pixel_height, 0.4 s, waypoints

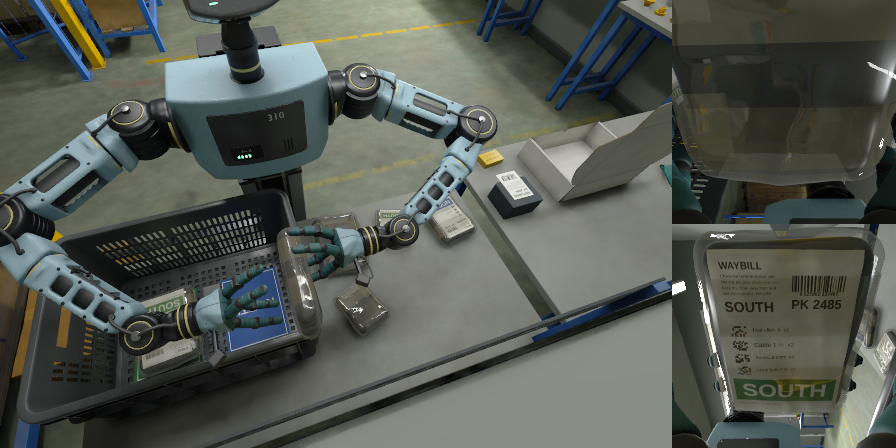R -104 566 199, 96 0 30, 0 100 0, 112, tips 19 -89 117, 19 87 118, -19 88 118, -19 -89 117. L -68 566 275, -96 -1 -29, 1 -100 0, 112, tips 18 76 125, 19 -77 124, -19 -77 124, -19 77 124. Base. Camera 966, 1 84 54, 100 -2 0

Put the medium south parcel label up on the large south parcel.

R298289399500500500500t500500500i500502499m500501499r500500500 L296259400500500500500t499474508i500542510m500542510r500468510 B500500500
